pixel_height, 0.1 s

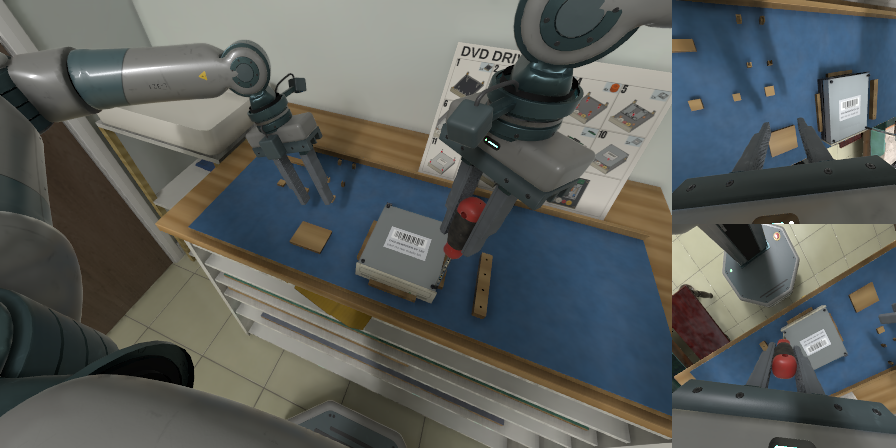R 169 314 244, 1 100 -2, -46 2 89, 32. L -43 431 431, 37 92 -16, 84 -40 -38, 50. Camera 509, 0 77 64, 100 0 0

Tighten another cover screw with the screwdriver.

R460231198502492501491 L314196079
